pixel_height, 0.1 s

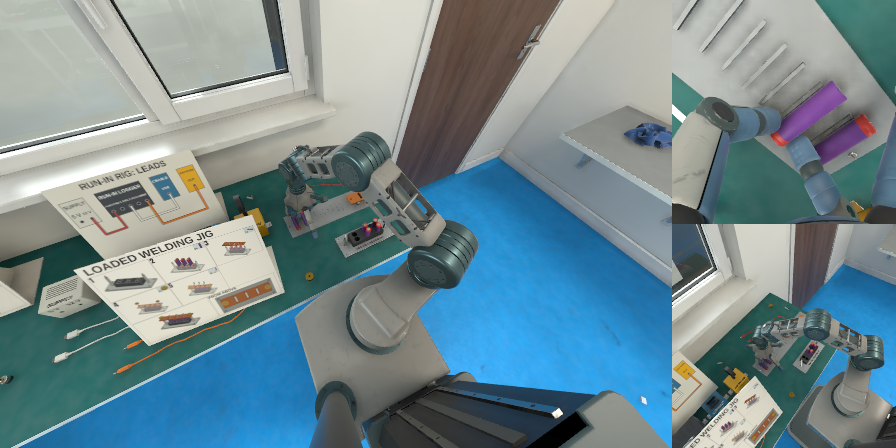R -137 746 530, -3 100 4, -88 0 -47, 15, tips 0 -17 157, 124 0 138, 0 17 158, -124 0 139. Base. Head -23 57. Camera 769, 0 84 54, 100 0 0

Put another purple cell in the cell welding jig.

R300209023500500500497t500501499i498500502m500498498r502500502 E500500
